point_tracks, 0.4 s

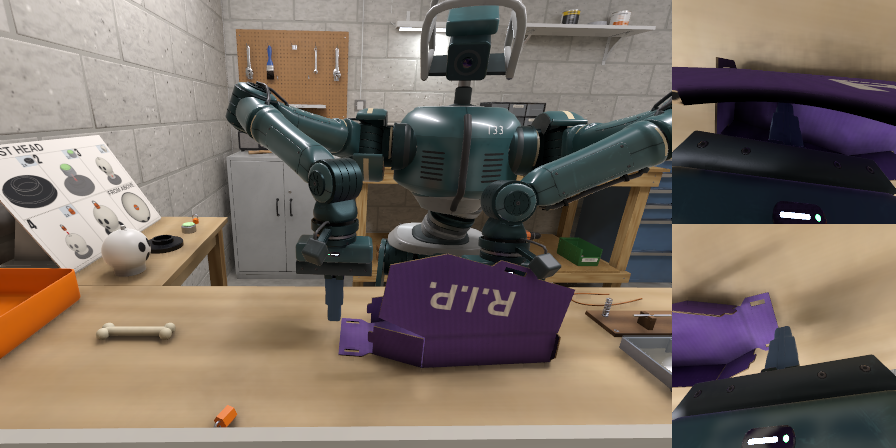R -3 139 541, -1 96 29, -100 -3 6, 0. L 249 172 534, -2 99 14, -100 -3 6, 0. Base. Camera 341, 2 -95 -31
0: (333.9, 239.0, 0.507)
1: (339.7, 310.7, 0.541)
2: (327.1, 310.2, 0.542)
10: (501.0, 258.4, 0.518)
11: (487.4, 332.9, 0.535)
12: (500.5, 333.6, 0.534)
base: (0.000, 0.000, 0.000)

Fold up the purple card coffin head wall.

0: (330.6, 258.7, 0.513)
1: (336.2, 327.6, 0.549)
2: (323.8, 327.0, 0.550)
10: (500.1, 264.0, 0.520)
11: (486.5, 337.8, 0.538)
12: (499.6, 338.5, 0.537)
